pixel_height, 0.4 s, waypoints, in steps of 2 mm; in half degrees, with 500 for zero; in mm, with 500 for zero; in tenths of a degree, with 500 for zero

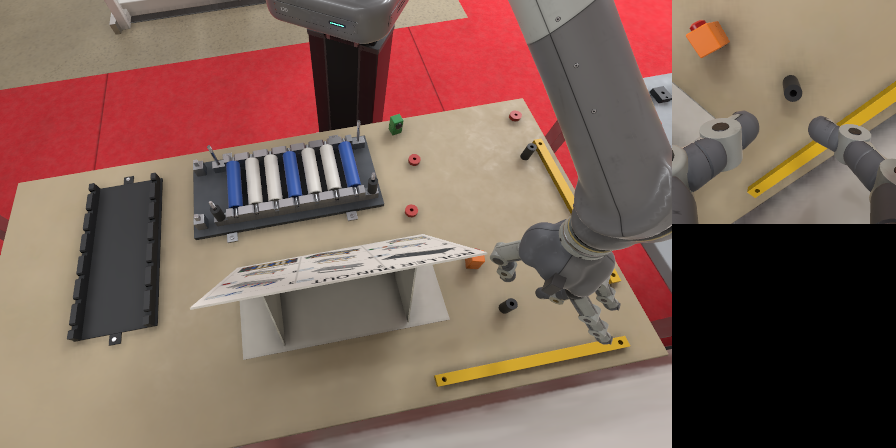R 309 605 180, 4 100 -2, 84 -5 -55, 37, tips 0 -31 176, 30 122 160, 0 29 178, -30 125 157. Base. Camera 1594, -3 90 44, 100 3 0

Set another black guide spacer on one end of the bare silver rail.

R517299461498500499499t500500500i500504496m500500500r500500500 B500500500
